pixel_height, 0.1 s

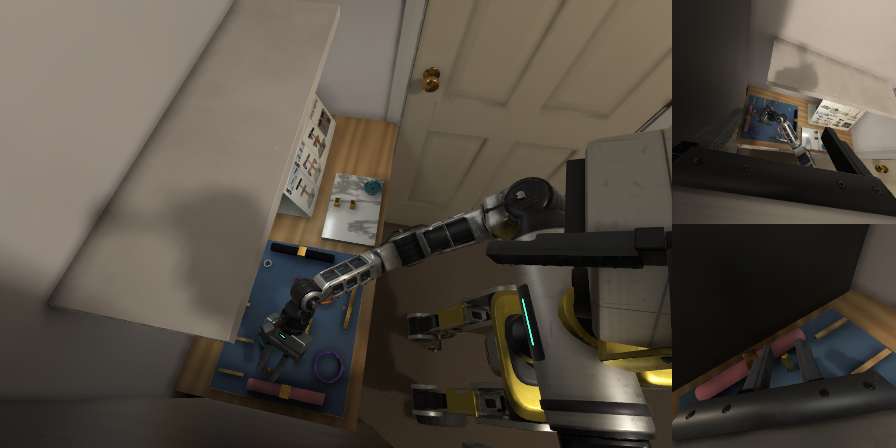R -170 823 53, -46 53 -71, -84 0 54, 32. L 98 206 26, -68 67 30, 26 -16 95, 110. Base. Camera 887, -1 88 48, 100 1 0

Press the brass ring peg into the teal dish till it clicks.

R268370051 L500346681 B500500500
